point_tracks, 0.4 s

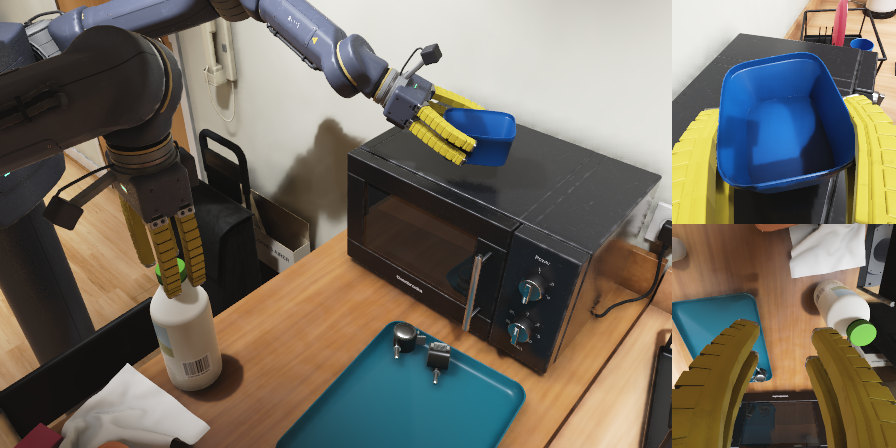R -195 53 678, 1 79 62, -62 -48 62, 45. L 232 -146 961, 87 50 1, -33 58 -75, 90. Camera 1738, -1 -79 -62
0: (149.6, 183.9, 0.604)
1: (182.9, 282.9, 0.657)
2: (158.7, 254.0, 0.698)
10: (411.2, 100.4, 0.960)
11: (468.2, 152.0, 0.920)
12: (477.9, 121.3, 1.002)

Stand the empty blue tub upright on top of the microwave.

0: (149.5, 184.2, 0.603)
1: (182.7, 283.1, 0.657)
2: (158.7, 254.5, 0.697)
10: (419.5, 104.0, 1.011)
11: (474.3, 152.1, 0.973)
12: (482.6, 123.8, 1.051)
